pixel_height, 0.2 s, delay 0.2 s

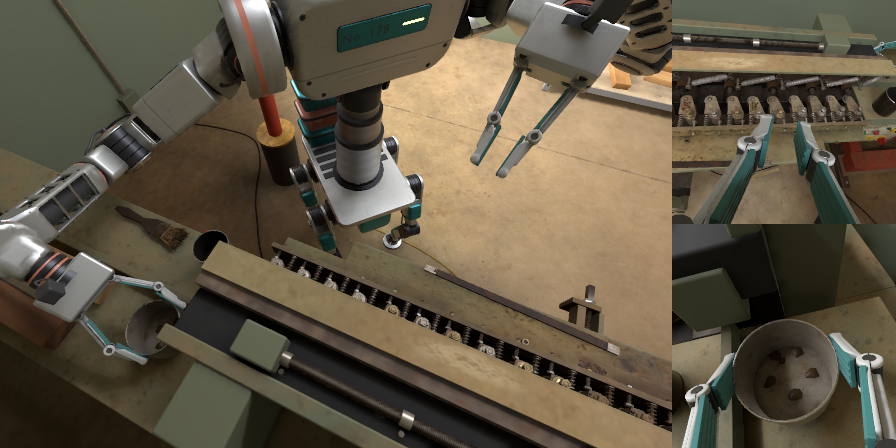R -348 612 130, 69 64 -34, -44 0 -90, 94. L 201 358 299, -48 64 -60, -78 0 62, 26. Camera 662, -3 87 49, 100 4 0

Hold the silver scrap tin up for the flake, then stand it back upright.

R158328048500500500520 L493158303
